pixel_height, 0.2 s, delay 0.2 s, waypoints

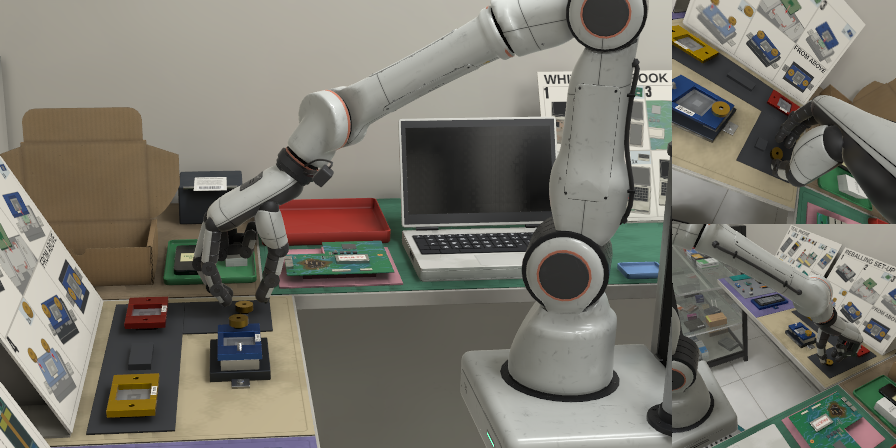R -134 609 1564, 0 100 0, -100 0 -2, 33, tips 21 39 176, 34 94 178, 9 94 178, -14 57 94, -30 55 85. Base. Camera 648, 0 31 95, 100 -1 0

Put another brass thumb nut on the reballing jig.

R243298025500499501499t500500500i500499500m500499500l500500499 B501500500
